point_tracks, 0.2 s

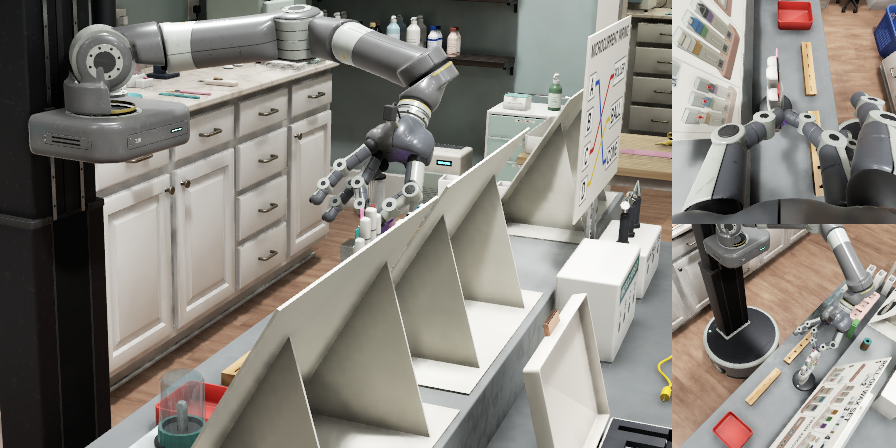R 65 -19 1826, -34 87 -36, -89 -16 43, 0, tips 0 -11 175, 30 95 176, 0 8 177, -30 94 176. Camera 1536, 2 -96 -27
0: (398.3, 149.3, 1.869)
1: (380.6, 212.4, 1.821)
2: (369.5, 210.4, 1.830)
3: (0.000, -0.011, 0.175)
4: (0.030, 0.095, 0.176)
5: (0.000, 0.008, 0.177)
6: (-0.030, 0.094, 0.176)

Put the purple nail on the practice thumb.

0: (398.1, 149.5, 1.869)
1: (380.6, 212.6, 1.822)
2: (369.6, 210.7, 1.830)
3: (0.000, 0.005, 0.167)
4: (0.030, 0.096, 0.176)
5: (0.000, -0.018, 0.163)
